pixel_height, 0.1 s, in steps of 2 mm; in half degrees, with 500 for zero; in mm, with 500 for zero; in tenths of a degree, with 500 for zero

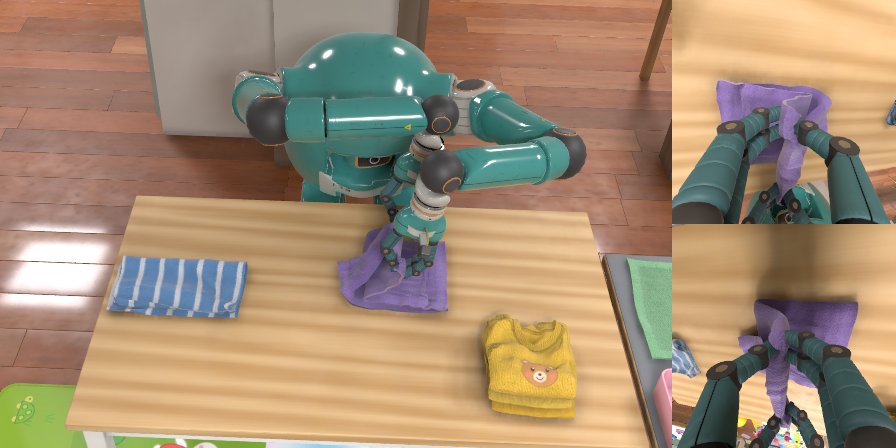R 150 1113 1221, -21 97 -8, 98 21 -4, 2, tips 0 -14 146, 12 5 146, -12 4 147. L 143 1112 1086, -20 98 3, -98 -20 4, 2, tips 0 13 146, 12 -6 147, -12 -5 147. Base. Camera 1993, 1 68 73, 100 -2 0

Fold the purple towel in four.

R409220435499500505498t500512495i500493497m500491496 L409269435501500506498t500488495i500509496m500508496 B500500500
